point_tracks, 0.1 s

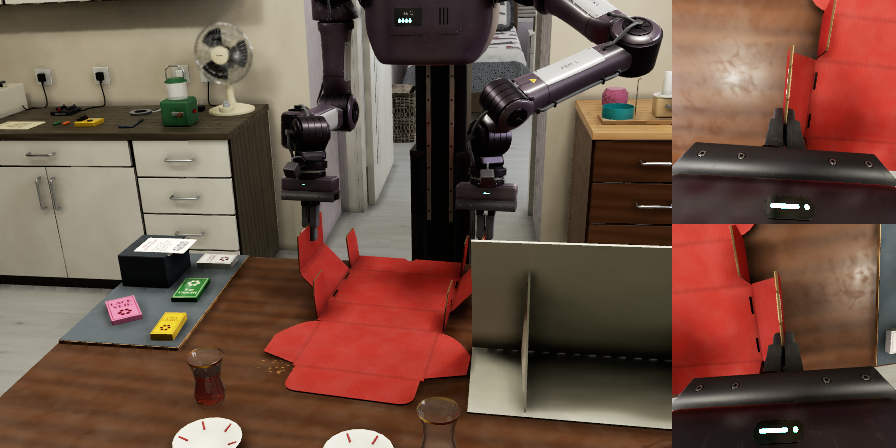R -52 21 1476, 0 98 20, -95 -6 29, 2. L 286 43 1374, 0 98 19, -96 -5 29, 2. Base. Camera 658, -5 -93 -35
0: (309.3, 175.7, 1.452)
1: (314.8, 233.7, 1.473)
2: (304.8, 233.0, 1.479)
10: (486.0, 183.3, 1.351)
11: (477.8, 244.8, 1.378)
12: (489.4, 245.5, 1.371)
base: (0.000, 0.000, 0.000)

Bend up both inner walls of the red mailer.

0: (309.6, 175.8, 1.452)
1: (321.7, 234.2, 1.468)
2: (298.8, 232.7, 1.483)
10: (485.3, 182.6, 1.352)
11: (469.6, 243.6, 1.382)
12: (496.0, 245.3, 1.367)
